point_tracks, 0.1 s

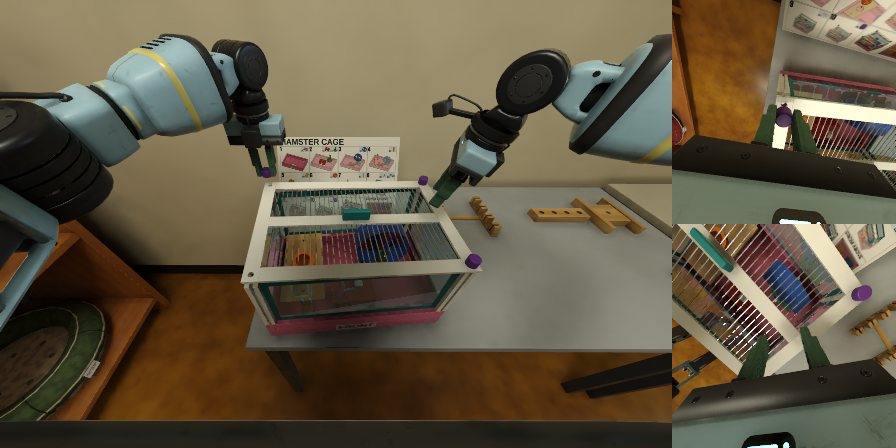R 208 -62 454, -24 60 77, 42 -65 63, 44. L -167 -128 537, 0 71 71, 100 0 0, 22. Base. Head 0 45. Camera 1355, 0 -71 -71
0: (481.6, 140.0, 0.362)
1: (435.5, 201.5, 0.433)
2: (439.7, 183.6, 0.474)
10: (252.5, 117.3, 0.452)
11: (274.1, 169.5, 0.537)
12: (256.7, 169.4, 0.537)
base: (0.000, 0.000, 0.000)
head: (0.001, 0.787)

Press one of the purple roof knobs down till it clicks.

0: (447.7, 131.0, 0.355)
1: (412.4, 198.5, 0.422)
2: (413.7, 179.7, 0.465)
10: (252.4, 117.2, 0.452)
11: (269.5, 169.4, 0.537)
12: (261.1, 169.4, 0.537)
head: (-0.001, 0.787)
